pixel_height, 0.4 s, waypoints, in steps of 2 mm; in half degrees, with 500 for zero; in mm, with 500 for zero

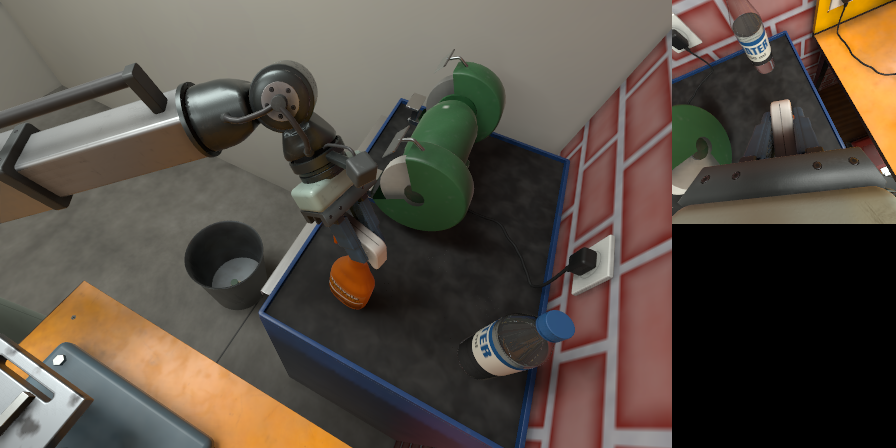R 65 395 215, 49 77 -42, -65 0 -76, 28. Camera 1488, 5 85 53, 100 -6 0

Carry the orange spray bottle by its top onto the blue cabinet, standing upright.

R391242564500499500472
